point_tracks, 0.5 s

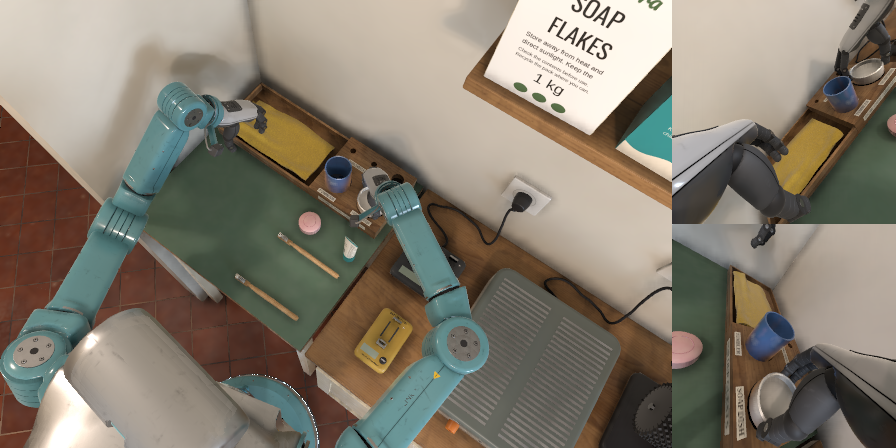R 84 -58 1144, -2 37 93, -17 -92 37, 64, tips 15 6 125, 21 85 126, 3 86 125. L -202 -196 1096, -3 38 92, -72 63 -29, 62, tips 15 -8 124, 21 -85 125, 4 -86 125. Base. Camera 1106, 3 -38 -92
0: (375.7, 174.5, 1.033)
1: (374.0, 214.6, 1.129)
2: (367.1, 182.4, 1.160)
3: (0.015, 0.006, 0.125)
4: (0.021, 0.085, 0.126)
5: (0.003, 0.086, 0.125)
10: (237.4, 103.8, 0.985)
11: (231.1, 146.9, 1.084)
12: (259.4, 125.9, 1.108)
13: (0.015, -0.008, 0.124)
14: (0.021, -0.085, 0.125)
15: (0.004, -0.086, 0.125)
base: (0.000, 0.000, 0.000)

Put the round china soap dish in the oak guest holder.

0: (375.0, 177.0, 1.043)
1: (372.9, 213.7, 1.142)
2: (367.2, 187.2, 1.167)
3: (0.015, 0.042, 0.119)
4: (0.020, 0.062, 0.123)
5: (0.005, 0.072, 0.123)
10: (237.3, 103.8, 0.985)
11: (231.0, 146.9, 1.084)
12: (259.3, 125.9, 1.108)
13: (0.015, -0.009, 0.124)
